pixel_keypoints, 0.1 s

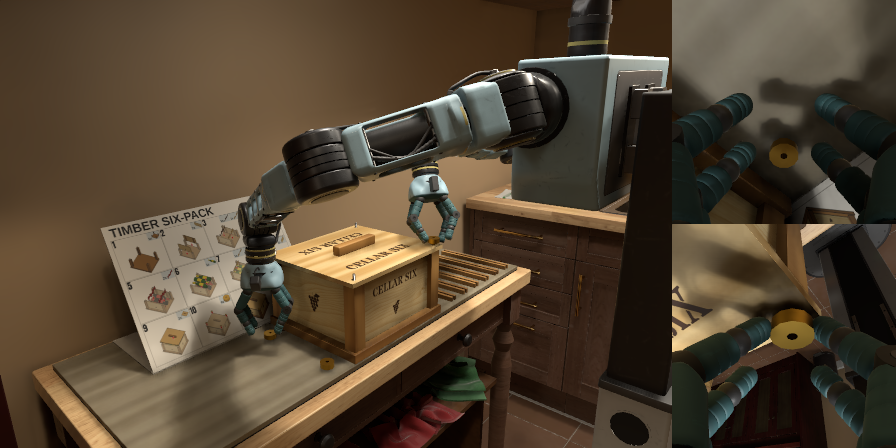R 215 26 1088, 10 99 -14, 98 -8 16, 23, tips 19 -15 130, 19 24 133, -19 27 131, -19 -27 131. L -143 204 1002, 4 98 19, -100 4 2, 38, tips 19 27 131, 19 -27 131, -19 -27 131, -19 27 131. Base. Camera 533, -3 -96 -27

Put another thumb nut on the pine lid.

R589437500590517501602516499t500503500i500494499m500500500r500500500 L426568510414653510445651510t500500500i500500500m500500500r500500500 B500500500
